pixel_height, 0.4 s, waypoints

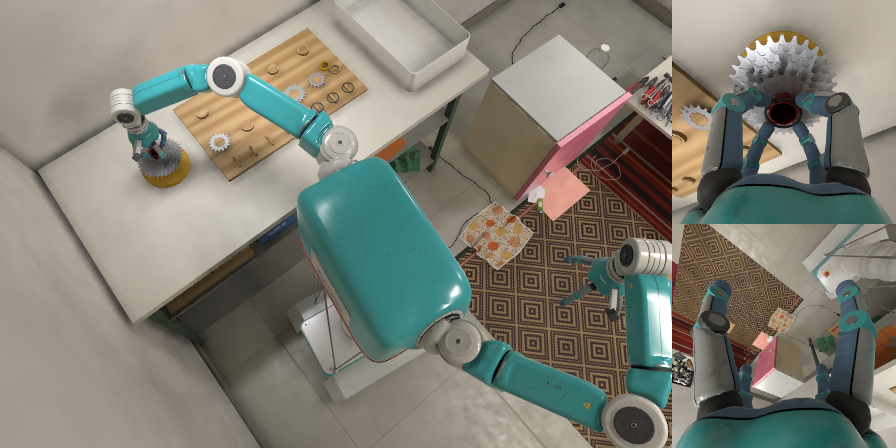R 552 1050 268, 0 100 0, -49 0 87, 126, tips 0 -73 123, 72 0 123, 0 72 123, -72 0 123. L -558 1227 735, -1 100 0, -68 -1 -74, 38, tips 0 26 122, 27 0 123, 0 -26 123, -24 0 123. Base. Camera 1332, -1 93 37, 100 1 0

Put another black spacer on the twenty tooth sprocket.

R589286283r500500500 L154149104500500500496t500499499i496501499m501502500r503501499 B500500500
